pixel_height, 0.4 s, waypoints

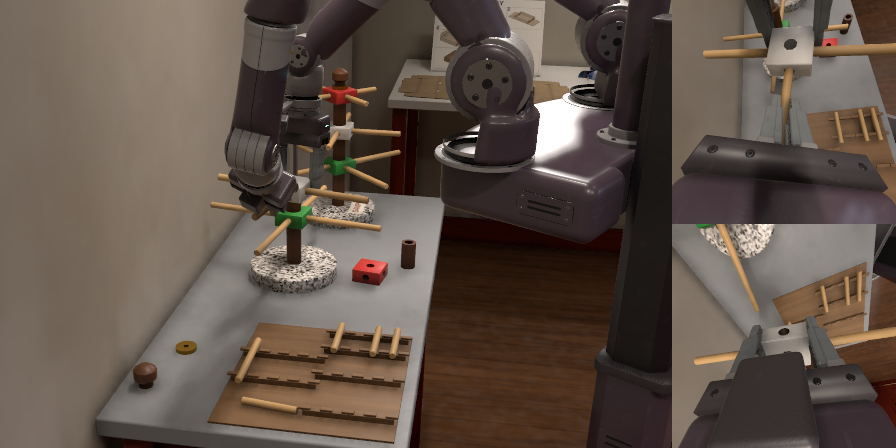R -62 509 1431, -5 100 -8, 93 2 -36, 57. L -101 509 1330, 5 65 76, 88 33 -34, 11. Base. Camera 763, 0 38 93, 100 -1 0

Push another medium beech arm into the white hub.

R295183255498500501490 L271201256499500500489 B500500500
